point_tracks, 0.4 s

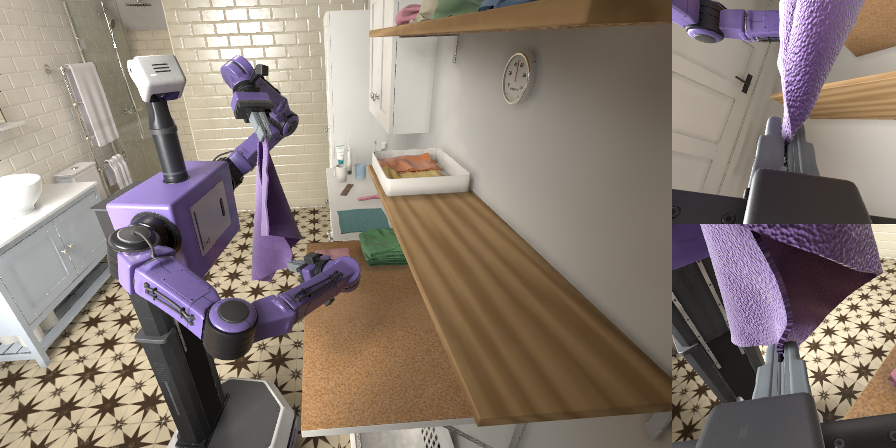R -129 125 1035, -74 -3 68, 63 -39 67, 3. L -180 -226 872, 41 87 -29, 80 -19 56, 7. Base. Camera 1647, -3 -88 -47
0: (320.3, 269.4, 0.954)
1: (289.4, 266.4, 1.028)
2: (294.7, 262.9, 1.043)
10: (248.4, 98.0, 0.908)
11: (268.9, 133.6, 0.880)
12: (259.2, 134.1, 0.865)
base: (0.000, 0.000, 0.000)

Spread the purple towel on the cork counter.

0: (315.3, 275.4, 0.919)
1: (288.8, 269.1, 1.007)
2: (294.5, 266.3, 1.019)
10: (251.2, 95.7, 0.901)
11: (273.8, 133.5, 0.887)
12: (266.4, 133.2, 0.869)
